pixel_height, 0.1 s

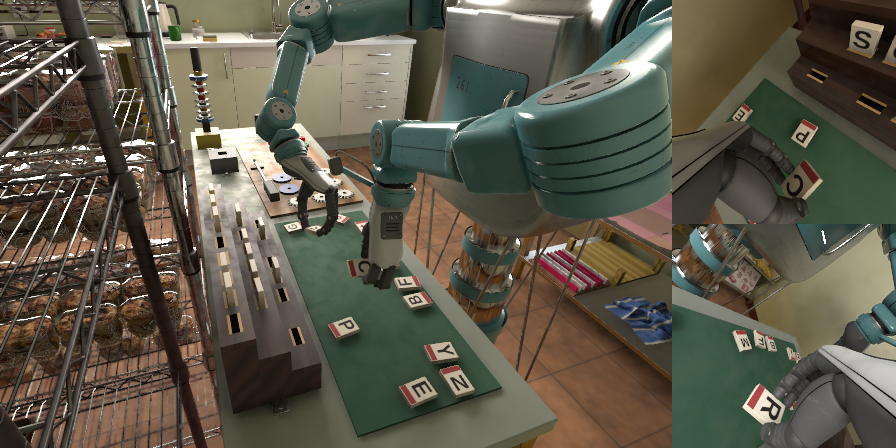R -29 407 635, -5 95 -30, 81 -14 -57, 28, tips 14 22 124, 21 65 126, 4 66 125. L 66 410 517, -15 87 46, -14 -48 86, 28, tips 15 -23 125, 21 -66 126, 4 -65 126. Base. Camera 501, 1 53 85, 100 -3 0

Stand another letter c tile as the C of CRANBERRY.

R315223100492502503485t501507499i499495498m500498500 L363263102514488502485t499494499i500503499m500503499 B500500500
